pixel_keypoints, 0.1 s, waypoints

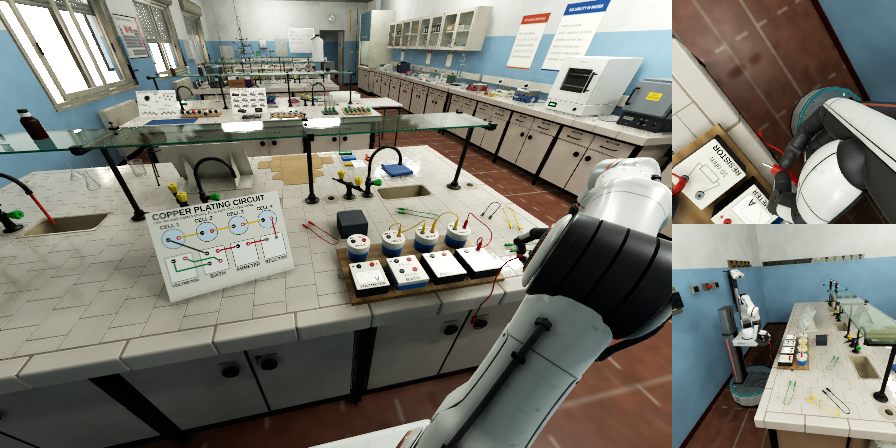R 523 94 718, -40 22 89, 29 95 -11, 0, tips 25 52 155, 26 78 157, 9 64 89, -14 61 80, -32 59 72. Base. Camera 1599, 0 -81 -58

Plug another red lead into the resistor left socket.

R720548526673535530671549530t501507496i501494497m500500500r500500501l501500500 B500500500
